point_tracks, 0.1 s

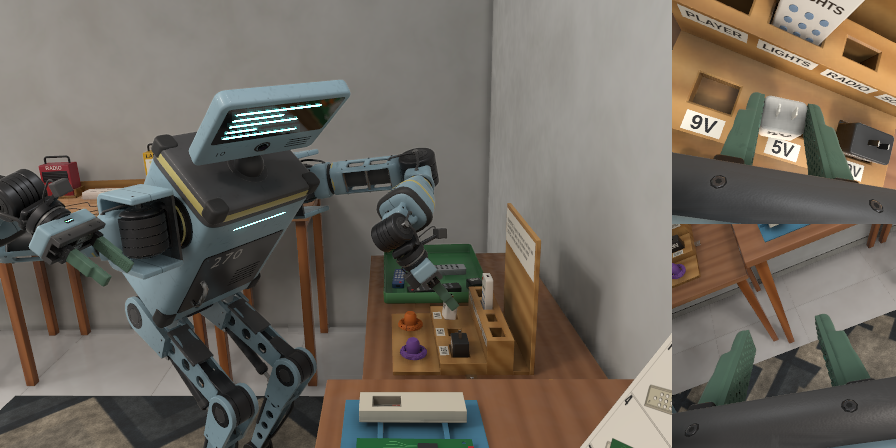R -366 77 933, 80 60 -5, -27 29 -92, 50. L 258 175 1279, 64 75 15, 3 17 -99, 32. Base. Camera 643, -5 -96 -29
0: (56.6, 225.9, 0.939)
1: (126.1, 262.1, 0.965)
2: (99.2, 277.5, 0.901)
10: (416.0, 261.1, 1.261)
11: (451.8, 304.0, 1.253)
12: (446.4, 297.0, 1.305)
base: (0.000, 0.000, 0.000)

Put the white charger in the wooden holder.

0: (56.6, 225.9, 0.939)
1: (126.1, 262.0, 0.965)
2: (99.3, 277.4, 0.901)
10: (414.7, 272.2, 1.246)
11: (454.1, 311.5, 1.243)
12: (451.5, 303.8, 1.283)
